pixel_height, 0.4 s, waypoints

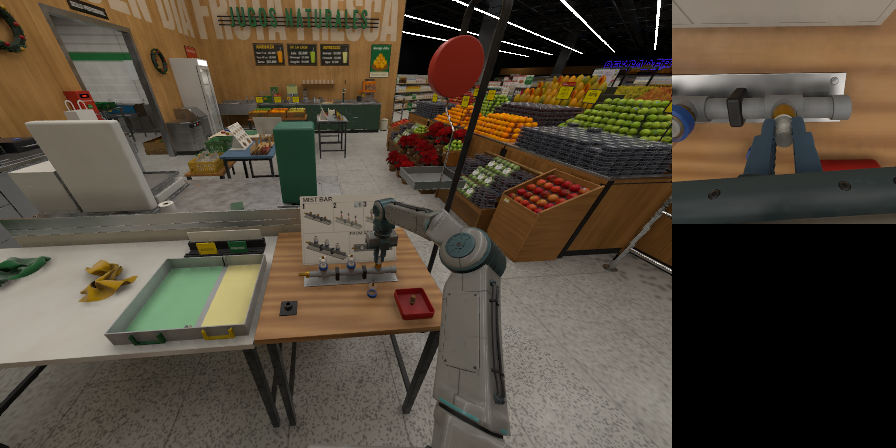R 170 596 684, 0 100 -1, 99 0 16, 14. Camera 691, 0 53 85, 100 0 0

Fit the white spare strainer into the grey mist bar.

R378258094500501499542
